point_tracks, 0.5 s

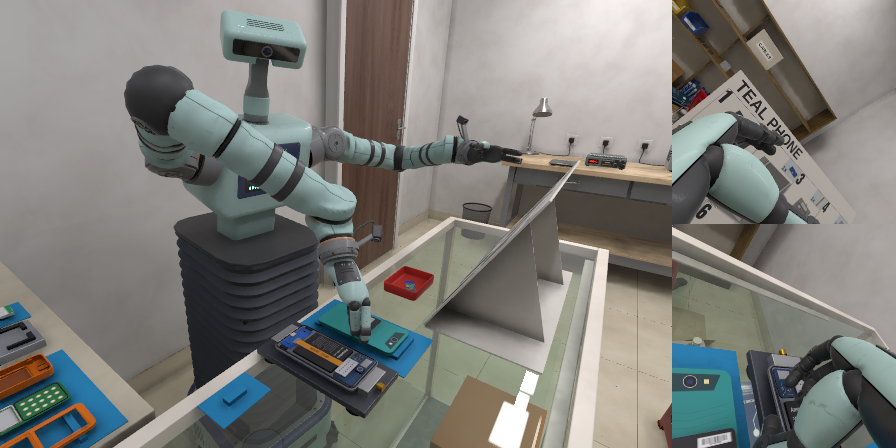R 35 169 559, 9 95 30, 17 28 -94, 18, tips 14 18 91, 14 61 92, 5 36 62. L 360 -165 819, -35 14 -93, -91 -30 29, 81, tips 13 10 103, 18 -89 104, 3 -89 105. Base. Camera 393, 2 -94 -34
0: (352.1, 261.0, 0.523)
1: (355.2, 325.7, 0.577)
2: (360.9, 339.8, 0.541)
3: (0.014, 0.018, 0.091)
4: (0.014, 0.061, 0.092)
5: (0.005, 0.036, 0.062)
10: (491.5, 151.9, 0.930)
11: (471.5, 144.6, 0.834)
12: (517.8, 155.2, 0.804)
13: (0.013, 0.010, 0.103)
14: (0.018, -0.089, 0.104)
15: (0.003, -0.089, 0.105)
base: (0.000, 0.000, 0.000)

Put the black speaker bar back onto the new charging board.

0: (361.2, 255.2, 0.541)
1: (356.0, 317.6, 0.598)
2: (369.6, 329.5, 0.566)
4: (0.013, 0.061, 0.092)
10: (491.5, 151.9, 0.930)
11: (471.6, 144.6, 0.834)
12: (517.8, 155.2, 0.804)
